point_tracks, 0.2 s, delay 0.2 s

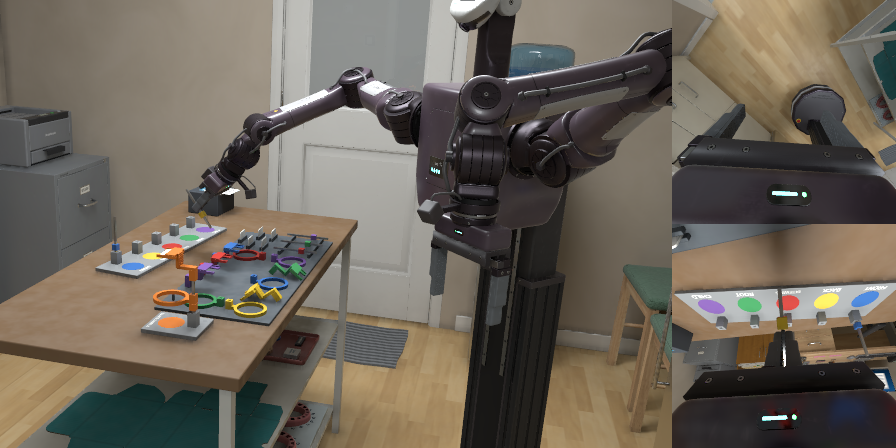R -374 -48 1971, -65 65 40, -30 27 -92, 4. L 185 111 1047, -5 96 28, -53 -26 80, 110. Base. Camera 661, 5 -96 -28
0: (223.2, 175.5, 1.923)
1: (199.4, 204.2, 1.982)
2: (195.3, 206.4, 1.960)
10: (471.9, 219.8, 1.013)
11: (434.3, 284.7, 1.099)
12: (495.3, 316.1, 0.994)
base: (0.000, 0.000, 0.000)

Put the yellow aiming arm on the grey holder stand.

0: (188.5, 184.7, 1.880)
1: (157.2, 202.9, 1.938)
2: (153.0, 204.6, 1.920)
10: (472.3, 219.8, 1.013)
11: (434.5, 284.7, 1.099)
12: (495.6, 316.2, 0.994)
